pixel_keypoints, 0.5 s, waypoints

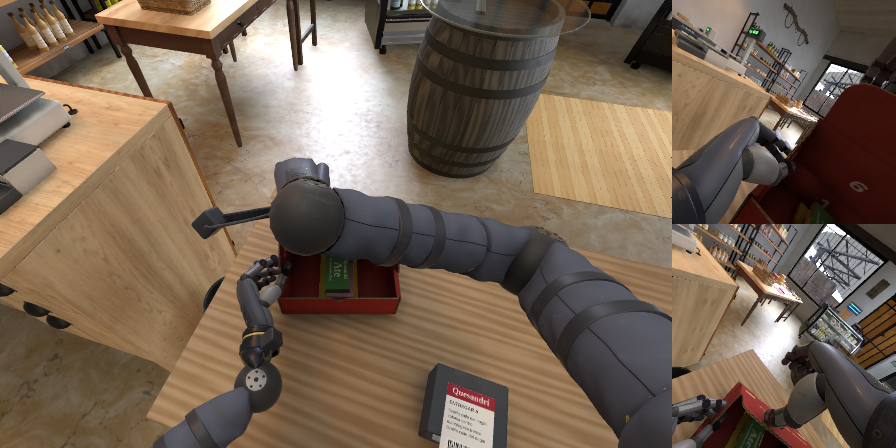R -68 -29 538, -4 37 93, -16 -92 36, 72, tips 15 3 124, 21 90 126, 4 90 125, -13 91 121, -27 91 109. L -109 81 652, 48 -53 70, 82 56 -13, 3, tips 16 -37 125, 22 -58 127, 4 -53 125, -13 -47 121, -28 -49 109. Base. Head 0 52. Camera 1480, 0 -61 -79

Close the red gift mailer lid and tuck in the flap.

R450443515460536511454456513t500500500i500500500m500500500r500500500l500501500 L404623503449564504442556503t500486495i498514495m500506497r500500500l500500499 B500500500 E501500
